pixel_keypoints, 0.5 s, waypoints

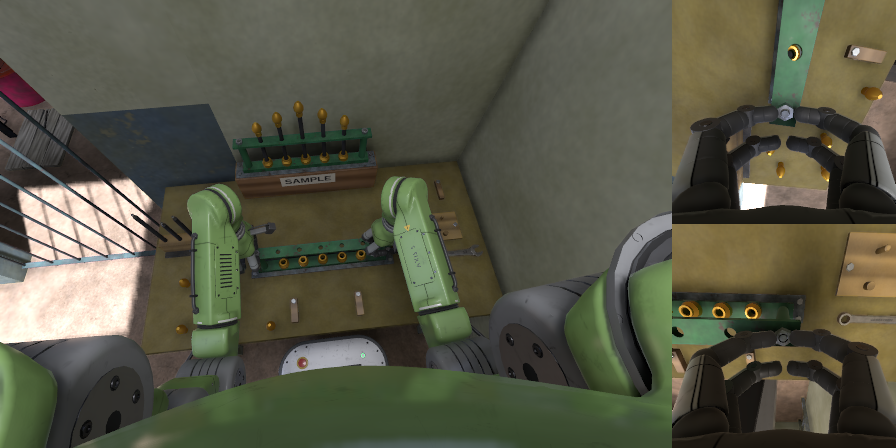R 130 61 811, 0 43 90, 99 -14 7, 12, tips 18 -14 129, 18 13 130, -18 10 128, -18 -10 128. L -224 82 802, 1 44 90, 24 87 -43, 15, tips 18 17 130, 18 -14 131, -18 -11 131, -18 11 130. Base. Camera 878, 0 -43 -90

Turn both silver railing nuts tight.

R548501504539525510544534499t500513493i500479487m500484491r500517490 L402512509412545513417534504t500486492i500519488m500521487r500480487 B499501500
